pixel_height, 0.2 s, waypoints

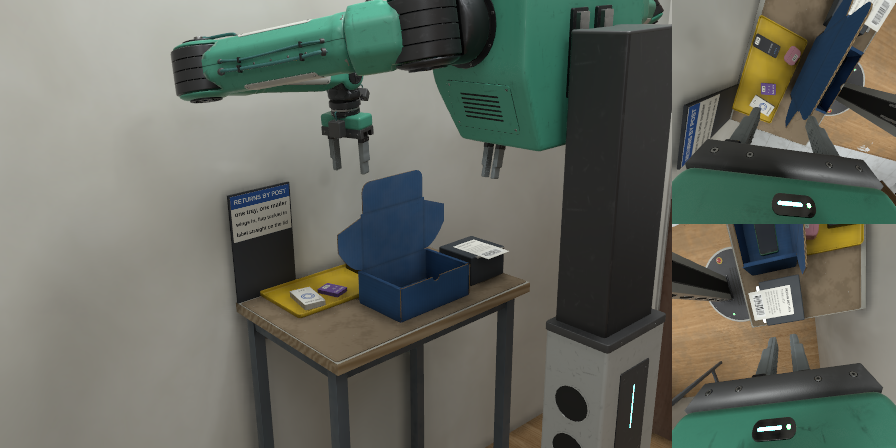R 361 450 1699, -16 98 -14, -61 1 79, 18. L 16 382 1556, 5 100 6, 78 0 -63, 68. Base. Camera 699, -1 32 95, 100 4 0

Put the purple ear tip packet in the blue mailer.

R490172249500500500500 L329177288502491499500 B500500500
